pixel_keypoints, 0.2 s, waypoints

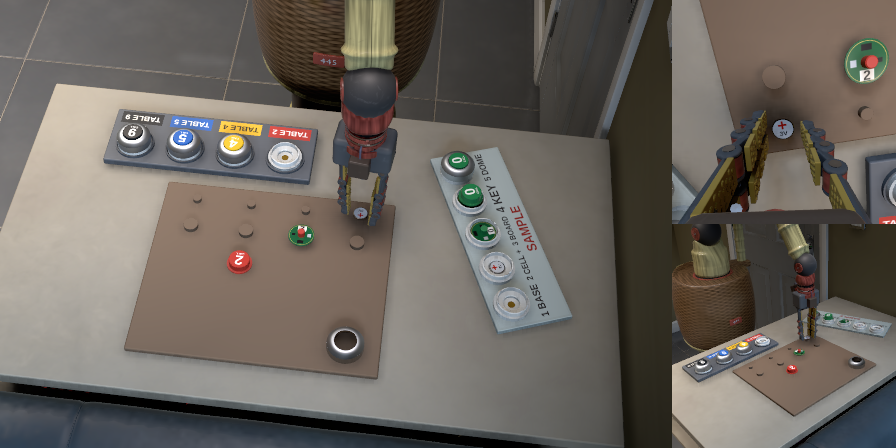R 41 -31 1742, -2 59 81, -97 -21 12, 35. Base. Camera 1426, 2 -59 -80

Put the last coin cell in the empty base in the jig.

R527405502542479502506468502 B500500500
